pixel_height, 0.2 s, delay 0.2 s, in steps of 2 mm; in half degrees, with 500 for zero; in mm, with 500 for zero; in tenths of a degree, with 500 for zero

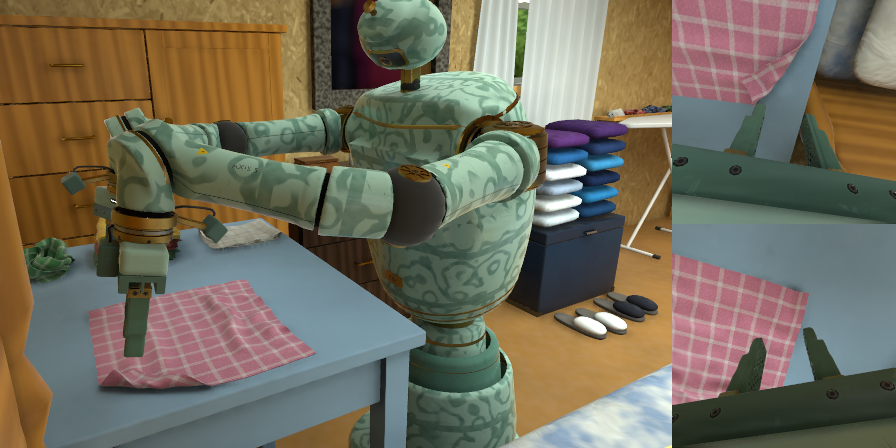R -353 303 761, -16 98 -12, -84 -7 54, 43. L -241 299 522, -17 98 -12, 40 -4 -92, 41. Base. Camera 1204, 0 30 95, 100 1 0

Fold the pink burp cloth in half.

R128260453504478500500 L147328455509467498500 B500500500
